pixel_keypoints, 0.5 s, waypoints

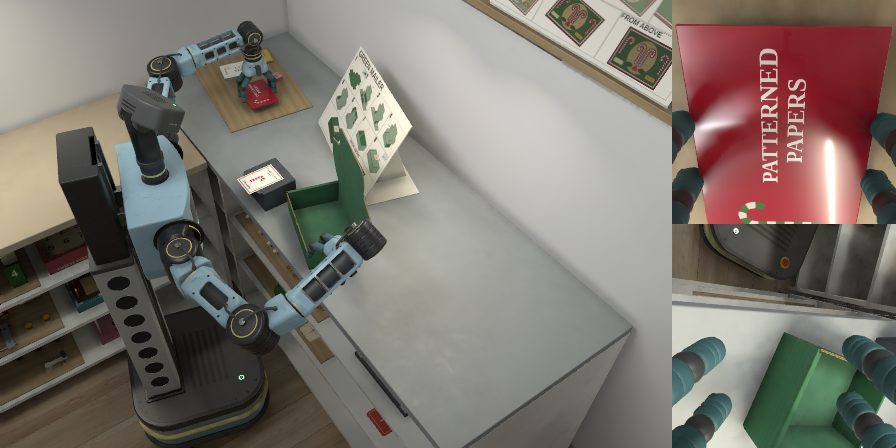R -24 94 1594, -40 27 88, -61 -79 -3, 63, tips 18 -39 131, 19 40 131, -19 40 131, -19 -40 131. L -271 -457 2280, 2 68 73, 89 -34 29, 94, tips 19 54 131, 19 -56 132, -19 -56 132, -19 54 131. Base. Camera 1394, -2 -68 -73

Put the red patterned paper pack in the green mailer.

R510539500501579500478534500t500500500i500500499m500501499r500500500 L418251439436292440408304442t500487501i500523501m500523501r500477501 B500500500
